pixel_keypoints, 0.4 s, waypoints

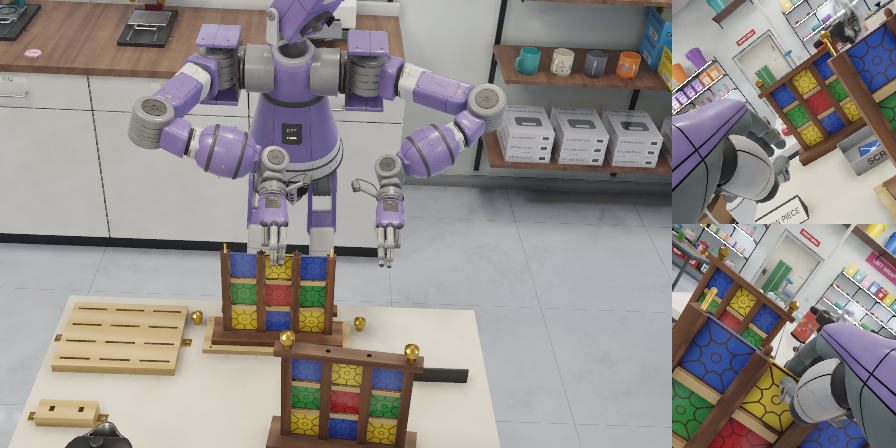R -128 73 1853, -2 99 15, 7 15 -99, 0, tips 21 65 112, 21 78 126, 5 78 126, -10 38 59. L 108 79 1929, -5 99 9, -2 -10 100, 19, tips 20 -63 113, 21 -97 126, 4 -97 125, -10 -38 59. Base. Camera 1367, 5 -81 -58

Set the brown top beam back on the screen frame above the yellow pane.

R442467500442545504442550496t500496502i500513500m500511501r500500500 L548472500545548502546551498t500501500m500500500r500500500 B500500500
